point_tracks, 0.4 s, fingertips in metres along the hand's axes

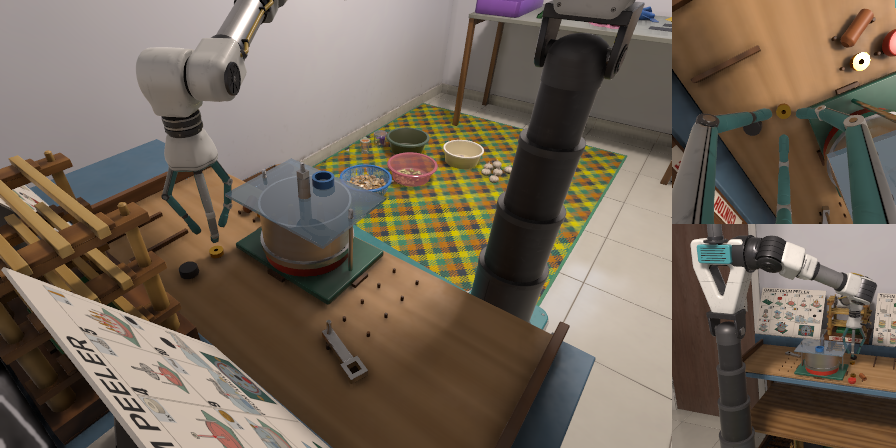R -239 10 801, 3 80 61, 100 2 -6, 40, tips 0 -26 199, 23 13 200, -23 13 200. Base. Camera 567, -2 -80 -60
0: (195.7, 173.7, 0.729)
1: (194.7, 227.8, 0.803)
2: (225.3, 228.3, 0.800)
3 thumb: (0.000, -0.026, 0.199)
4 index: (0.023, 0.013, 0.200)
5 middle: (-0.023, 0.013, 0.200)
base: (0.000, 0.000, 0.000)

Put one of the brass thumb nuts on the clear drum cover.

0: (197.6, 177.9, 0.734)
1: (195.8, 231.3, 0.808)
2: (226.6, 232.0, 0.805)
3 thumb: (0.000, -0.027, 0.199)
5 middle: (-0.023, 0.014, 0.200)
